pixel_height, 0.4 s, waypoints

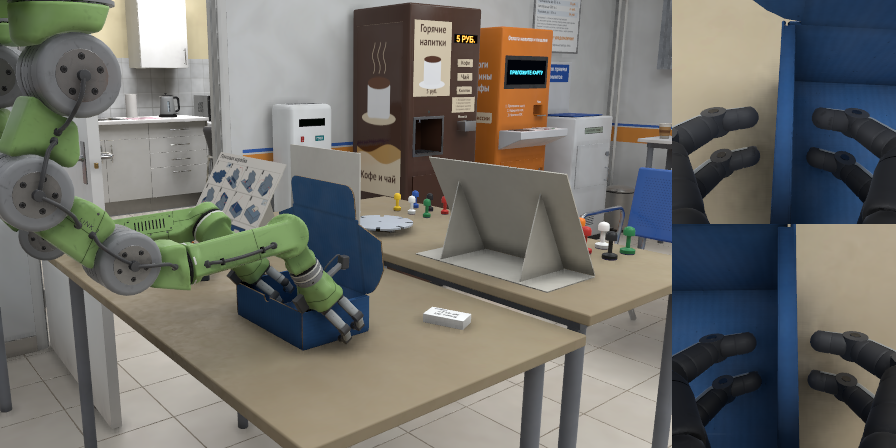R 10 495 1240, 40 86 32, 62 0 -78, 40, tips 18 -28 131, 18 28 130, -18 27 130, -18 -27 130. L -136 484 1434, 52 75 42, 63 0 -78, 39, tips 19 28 131, 18 -27 130, -18 -28 130, -18 27 130. Base. Camera 510, 0 22 98, 100 0 0

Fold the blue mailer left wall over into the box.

R340316045500500500501t501500500i500500500m500500500r500499499 L276283051500500499500t500499500i500501499m500501499r500500500 B500500500
